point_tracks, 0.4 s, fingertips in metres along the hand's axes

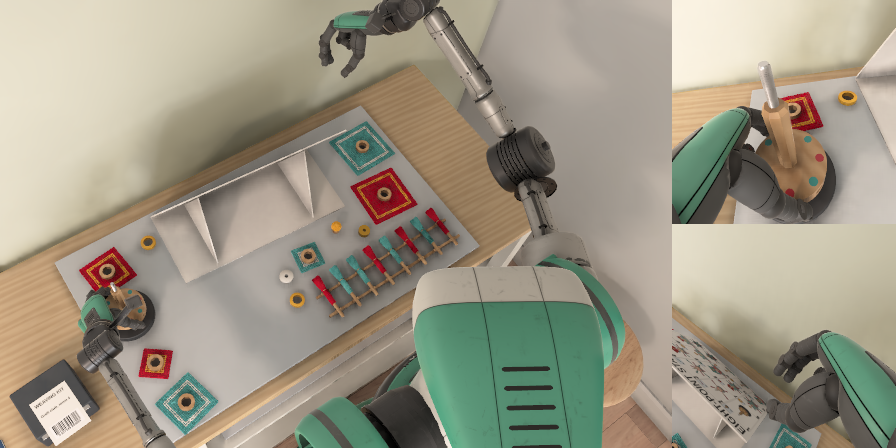R 2 -311 1339, -29 67 68, -76 -60 27, 28, tips 15 25 125, 24 68 126, 7 68 125, -10 41 66, -21 39 59. L -453 182 1463, 23 13 96, 76 60 -26, 84, tips 15 4 124, 24 -95 125, 6 -94 125, -10 -40 66, -22 -39 60. Base. Camera 2261, 8 -47 -88
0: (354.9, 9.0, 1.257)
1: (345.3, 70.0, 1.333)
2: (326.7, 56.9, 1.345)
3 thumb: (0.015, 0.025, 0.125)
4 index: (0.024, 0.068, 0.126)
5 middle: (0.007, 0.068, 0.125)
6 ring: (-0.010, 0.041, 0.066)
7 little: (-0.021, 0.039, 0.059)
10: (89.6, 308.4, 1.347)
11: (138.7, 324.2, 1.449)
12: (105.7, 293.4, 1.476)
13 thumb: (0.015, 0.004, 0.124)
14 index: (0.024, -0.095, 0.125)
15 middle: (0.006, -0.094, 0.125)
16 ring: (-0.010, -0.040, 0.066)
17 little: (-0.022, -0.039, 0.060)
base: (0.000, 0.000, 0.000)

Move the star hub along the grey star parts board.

0: (357.3, 14.5, 1.261)
1: (348.0, 74.7, 1.338)
2: (329.1, 61.9, 1.350)
4 index: (0.024, 0.067, 0.126)
5 middle: (0.007, 0.067, 0.125)
10: (89.4, 306.4, 1.339)
11: (135.5, 319.4, 1.444)
12: (108.8, 294.5, 1.466)
13 thumb: (0.017, -0.045, 0.119)
14 index: (0.022, -0.070, 0.126)
15 middle: (0.006, -0.070, 0.122)
16 ring: (-0.010, -0.040, 0.062)
17 little: (-0.020, -0.039, 0.056)
